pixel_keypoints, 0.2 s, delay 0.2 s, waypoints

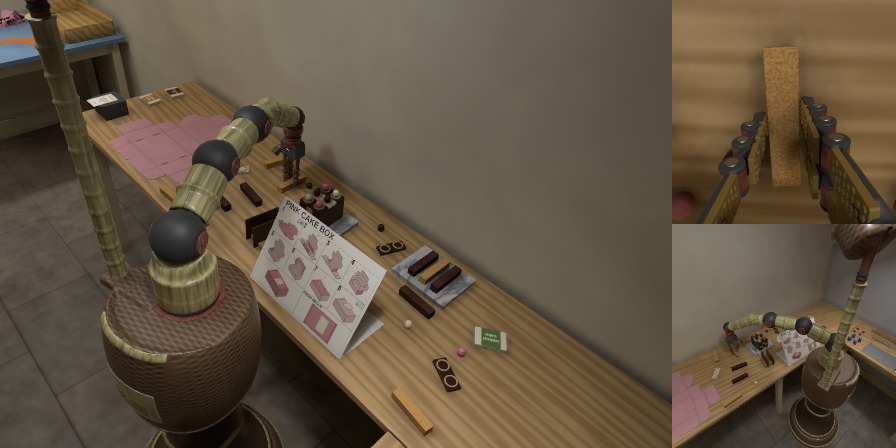R -176 -178 2015, -7 76 65, -71 -49 50, 28. Base. Camera 1222, 7 -76 -65

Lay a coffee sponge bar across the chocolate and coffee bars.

R456388494458429495453423492 B500499500
